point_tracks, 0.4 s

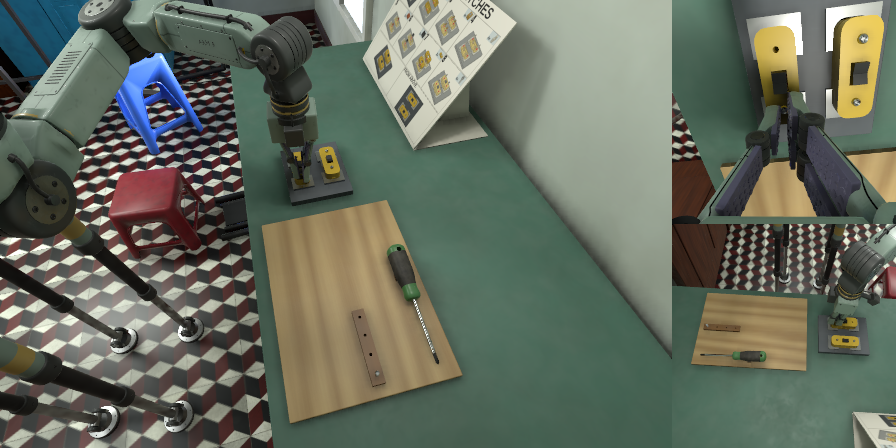R -72 -111 696, 3 59 81, 99 -11 5, 6. Camera 552, -2 -59 -81
0: (292.1, 119.8, 0.599)
1: (293.3, 169.3, 0.696)
2: (306.0, 168.0, 0.697)

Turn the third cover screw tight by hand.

0: (291.2, 120.4, 0.600)
1: (294.1, 168.9, 0.698)
2: (303.8, 169.4, 0.696)
